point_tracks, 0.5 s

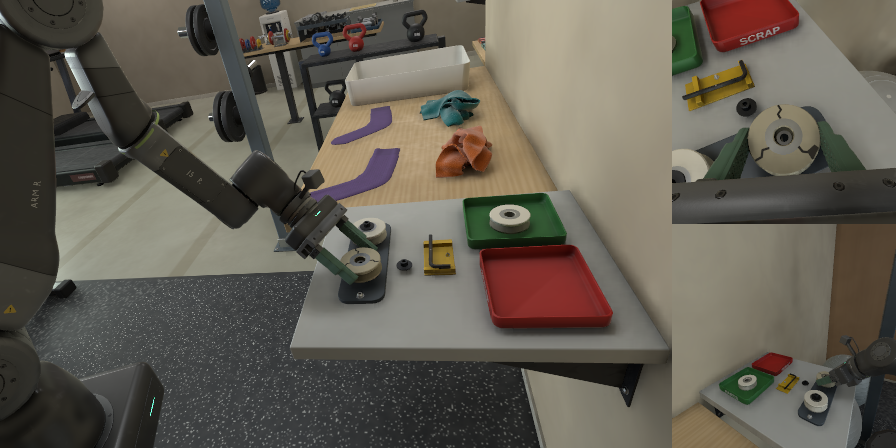R 40 65 698, 76 65 -2, -48 54 -69, 69. Camera 467, -19 -83 -52
0: (305.2, 215.4, 0.701)
1: (369.5, 245.8, 0.729)
2: (346.6, 277.1, 0.667)

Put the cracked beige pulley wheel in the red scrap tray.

0: (323.5, 194.2, 0.666)
1: (389.2, 228.5, 0.690)
2: (369.5, 256.4, 0.635)
